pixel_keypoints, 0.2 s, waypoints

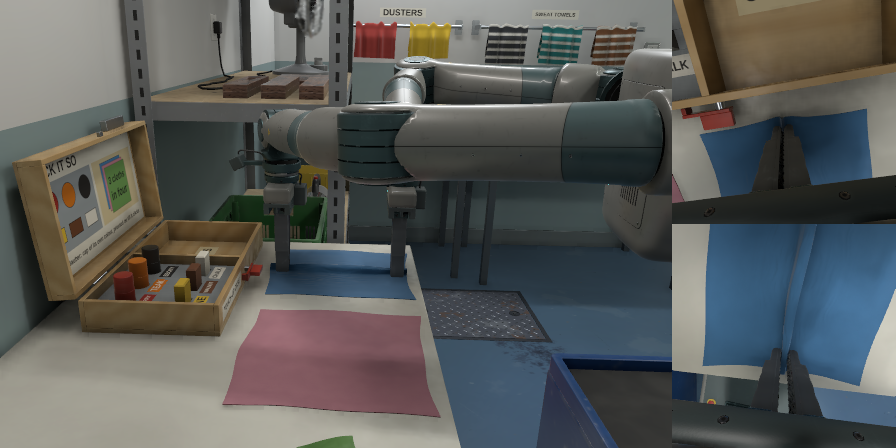R 116 84 1084, -2 95 31, 6 -30 95, 10. L -102 77 1098, -2 95 31, 6 -31 95, 2. Base. Camera 426, 1 -95 -31

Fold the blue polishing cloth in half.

R563476501559570504559563499 L446471501447556503445564498
